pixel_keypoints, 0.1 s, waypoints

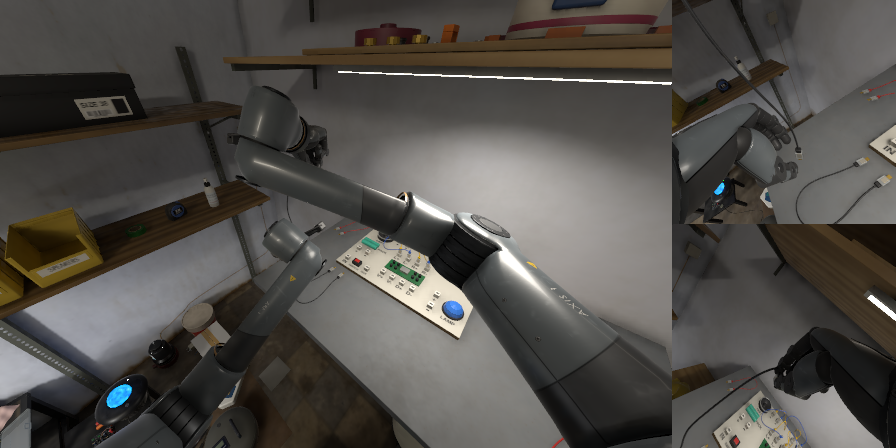R -56 -138 543, 16 54 83, 25 -83 49, 0, tips 17 39 124, 24 57 125, 6 47 123, -14 43 56. L -125 100 675, 19 66 73, 64 48 -60, 29, tips 17 -24 123, 26 -70 124, 6 -70 124, -13 -40 66. Base. Head 0 36. Camera 1470, 0 -81 -59

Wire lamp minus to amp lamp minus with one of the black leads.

R461346501475418500477409500t502510496i499489496m500499498r500500500 L449510505466554508459542500t500499500i500501500m500501500r500501500 B500500500 E502502
